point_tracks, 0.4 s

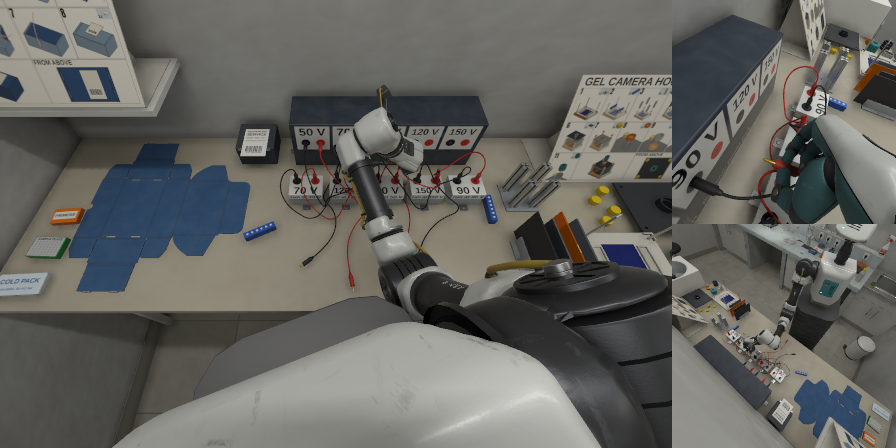R 170 -174 772, -9 13 99, 99 5 9, 0, tips 18 38 105, 18 57 108, 7 45 63, -10 43 56, -22 41 51. Base. Head -20 60. Camera 713, 0 -49 -87
0: (413.0, 141.7, 0.654)
1: (393.4, 159.4, 0.772)
2: (400.5, 159.9, 0.773)
3: (0.018, 0.038, 0.105)
4: (0.018, 0.057, 0.108)
5: (0.007, 0.045, 0.063)
6: (-0.010, 0.043, 0.056)
7: (-0.022, 0.041, 0.051)
base: (0.000, 0.000, 0.000)
head: (-0.350, 1.051)

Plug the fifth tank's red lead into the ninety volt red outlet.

0: (409.5, 138.9, 0.681)
1: (391.1, 156.4, 0.799)
2: (398.1, 156.9, 0.800)
3: (0.022, 0.063, 0.086)
4: (0.026, 0.028, 0.081)
6: (-0.010, 0.043, 0.055)
7: (-0.021, 0.041, 0.051)
